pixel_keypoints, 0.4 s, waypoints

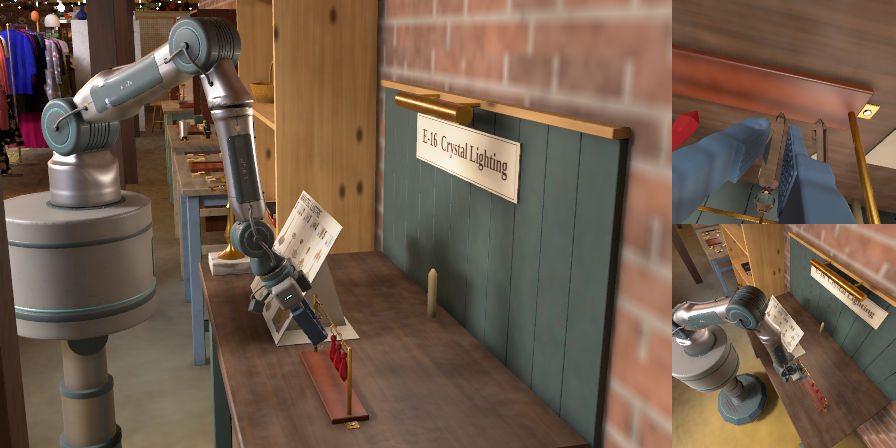R -35 227 1582, 52 81 28, -13 -24 96, 15. Base. Camera 681, 0 -97 -24

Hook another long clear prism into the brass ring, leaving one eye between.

R424567502452645502450639498 B500500500
